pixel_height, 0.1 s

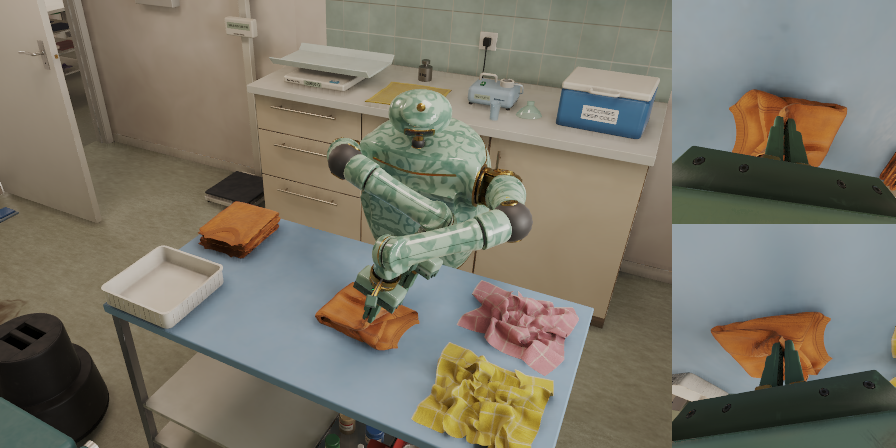R 152 926 1185, -38 92 -10, 73 24 -64, 5. L 65 923 1080, -23 96 15, -78 -27 56, 4. Base. Camera 1001, -1 52 85, 100 2 0

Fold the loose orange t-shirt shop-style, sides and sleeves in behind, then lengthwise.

R402293060501501502502 L370320064501501503496 B500500500
